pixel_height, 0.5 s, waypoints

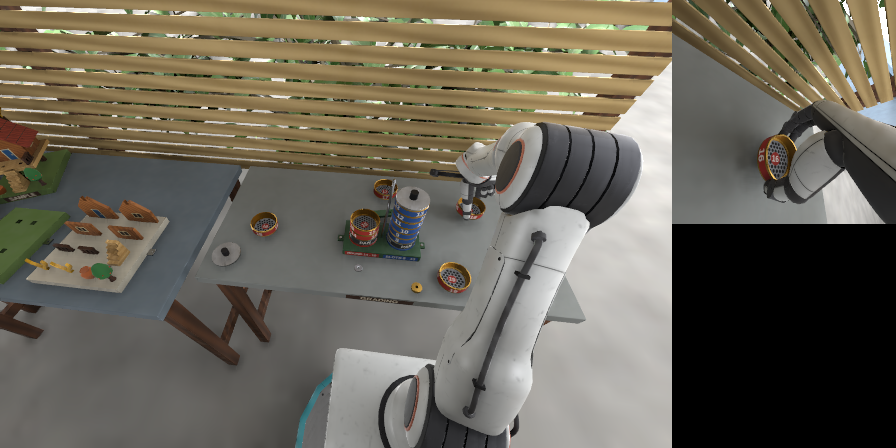R 473 672 637, 24 96 -13, 51 -1 86, 83, tips 21 13 177, 34 117 178, 9 118 178, -14 57 84, -30 57 76. Base. Camera 736, 0 77 63, 100 0 0

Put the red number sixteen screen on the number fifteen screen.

R442193107500495501485t501530497i499486499m500486497r499503495l500502495 B500500500
